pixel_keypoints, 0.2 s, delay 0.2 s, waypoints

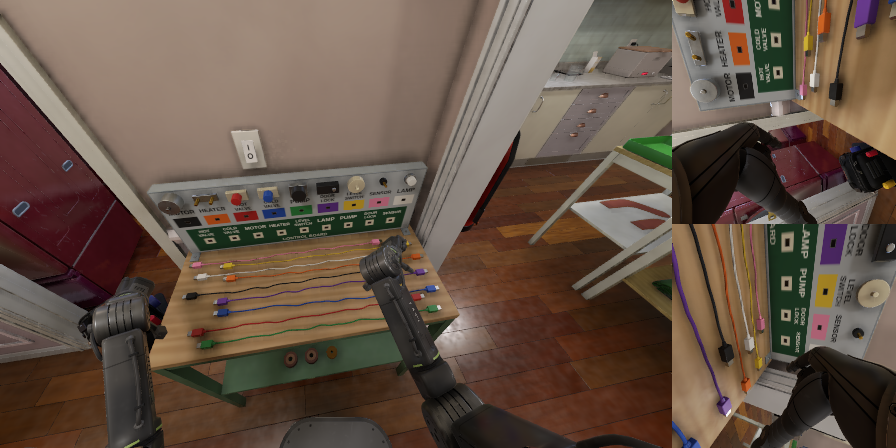R 200 96 667, 75 34 57, -21 -69 69, 61, tips 13 -11 103, 13 89 104, 5 37 63, -9 33 56, -18 33 50. L -517 194 568, -76 46 45, 0 71 -71, 61, tips 13 11 103, 13 -89 104, 5 -37 62, -8 -33 55, -18 -33 51. Base. Head 0 45. Camera 1462, 0 -71 -71

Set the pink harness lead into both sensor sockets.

R540529497571563499560531498t500500500i501500500m500500500r500500500l500500500 L314590499285637499305592499t500500500i500500500m500500500r500501501l500500500 B517470522 E501501
